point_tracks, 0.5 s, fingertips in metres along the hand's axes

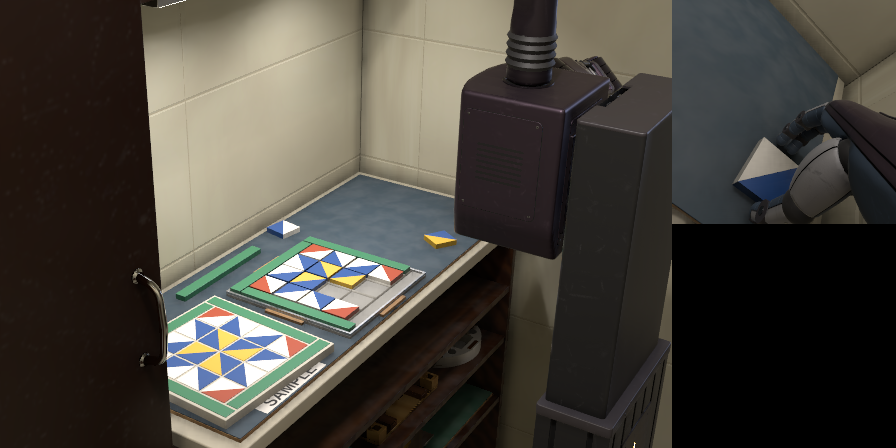R 299 -36 2191, -2 90 43, -86 -24 46, 55, tips 13 5 105, 20 73 106, 5 73 106, -8 34 56, -18 33 50. Base. Camera 933, 1 -90 -43
0: (480.9, 153.6, 2.138)
1: (492.7, 210.3, 2.174)
2: (460.1, 202.1, 2.208)
3 thumb: (0.013, 0.005, 0.105)
4 index: (0.020, 0.073, 0.106)
5 middle: (0.005, 0.073, 0.106)
6 ring: (-0.008, 0.034, 0.056)
7 little: (-0.018, 0.033, 0.050)
base: (0.000, 0.000, 0.000)

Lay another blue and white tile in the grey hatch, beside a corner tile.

0: (480.7, 155.9, 2.141)
1: (490.2, 212.0, 2.178)
2: (462.2, 204.9, 2.208)
3 thumb: (0.013, 0.008, 0.105)
4 index: (0.020, 0.065, 0.106)
5 middle: (0.005, 0.064, 0.106)
6 ring: (-0.008, 0.034, 0.055)
7 little: (-0.017, 0.033, 0.050)
